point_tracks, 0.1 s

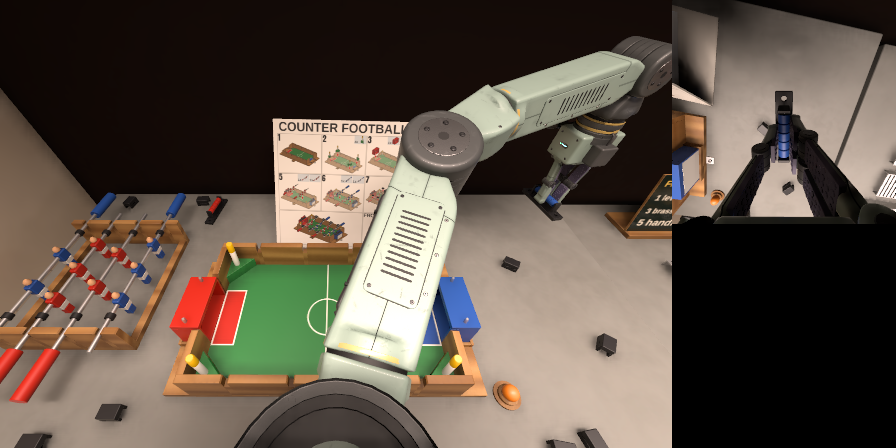R 450 -64 593, 0 69 72, 98 -13 13, 12. Base. Head 0 46. Camera 548, 0 -69 -72
0: (583.0, 142.1, 0.507)
1: (540.0, 193.9, 0.591)
2: (553.4, 192.2, 0.595)
base: (0.000, 0.000, 0.000)
head: (-0.001, 0.804)

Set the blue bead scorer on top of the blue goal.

0: (583.3, 142.2, 0.507)
1: (542.8, 193.7, 0.592)
2: (551.2, 192.6, 0.595)
base: (0.000, 0.036, 0.000)
head: (0.000, 0.802)
